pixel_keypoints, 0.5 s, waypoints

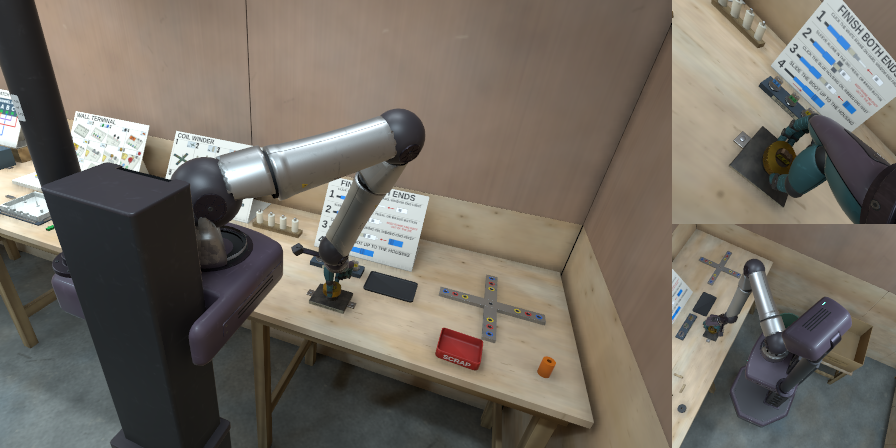R -13 186 1159, -8 87 49, 20 -47 86, 46, tips 13 15 124, 24 75 125, 6 76 125, -10 42 56, -22 42 51. Base. Camera 786, 7 -87 -50

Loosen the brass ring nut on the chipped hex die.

R499542498502598511489587485t506532492i499487497m500486496r499501499l501499501 B500500501
